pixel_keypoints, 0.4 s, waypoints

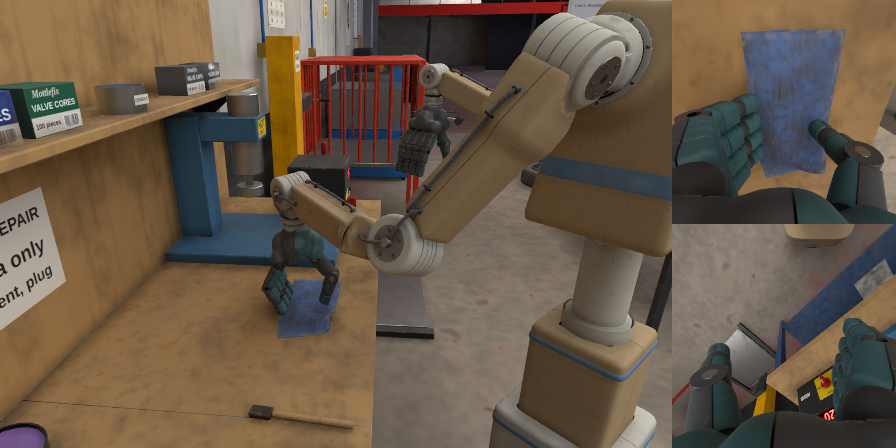R 303 -203 1466, 1 93 38, -78 25 -58, 156, tips 0 -96 181, 43 93 184, 14 93 184, -14 93 184, -43 93 184. L -77 171 1078, 7 92 38, 99 -3 -12, 70, tips 0 50 180, 43 -46 184, 14 -46 184, -14 -46 184, -43 -46 184. Camera 596, -1 -93 -38

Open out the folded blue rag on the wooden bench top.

R594350500 L478545484501611485466613485t500500500i500500500m500500500r500500500l500500500
